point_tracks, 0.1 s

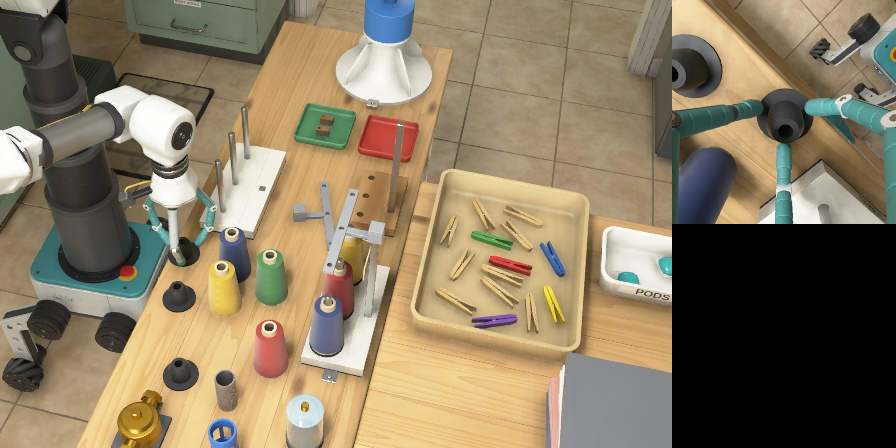R -275 42 1544, -3 66 75, -2 -75 66, 45, tips 0 -29 199, 25 15 199, -25 14 200. Base. Camera 1214, 3 -66 -75
0: (175.2, 201.0, 1.454)
1: (180.4, 260.4, 1.522)
2: (184.0, 232.6, 1.565)
3: (0.000, -0.029, 0.199)
4: (0.025, 0.015, 0.199)
5: (-0.025, 0.014, 0.200)
base: (0.000, 0.000, 0.000)

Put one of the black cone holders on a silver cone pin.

0: (175.2, 201.1, 1.454)
1: (180.6, 259.6, 1.524)
2: (184.0, 233.3, 1.565)
3: (0.000, -0.026, 0.199)
4: (0.023, 0.014, 0.199)
5: (-0.022, 0.013, 0.200)
